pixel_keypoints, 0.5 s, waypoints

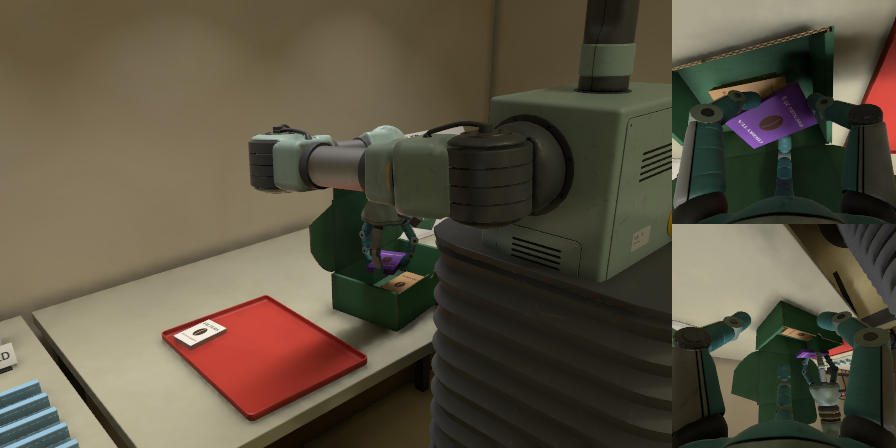R 381 -16 1270, -46 85 27, -52 -1 -85, 84, tips 0 -50 147, 43 25 146, -43 25 147. L 101 78 1200, 3 94 33, -38 31 -87, 61, tips 0 38 146, 34 -18 146, -35 -19 146. Base. Camera 1367, -3 -94 -33

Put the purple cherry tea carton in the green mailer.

R700417499677488502663487498t500500500i500500500m500500500 L558466525549553535567538515t500495499i487503497m513504497 B500500500
